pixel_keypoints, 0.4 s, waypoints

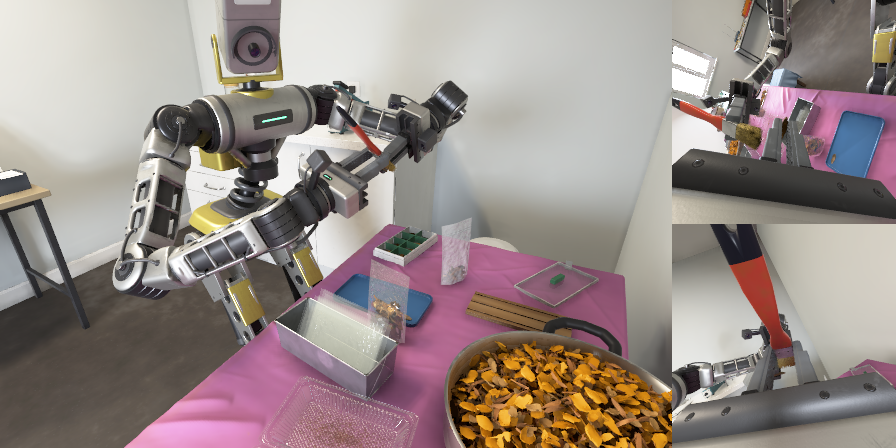R 67 -114 664, 73 -54 42, 68 50 -54, 25. L 91 -118 755, -69 68 -24, 24 54 81, 8. Base. Camera 520, -4 -91 -42

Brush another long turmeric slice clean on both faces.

R488478554530414535544426544 L584358510546415497545404504 B500500500
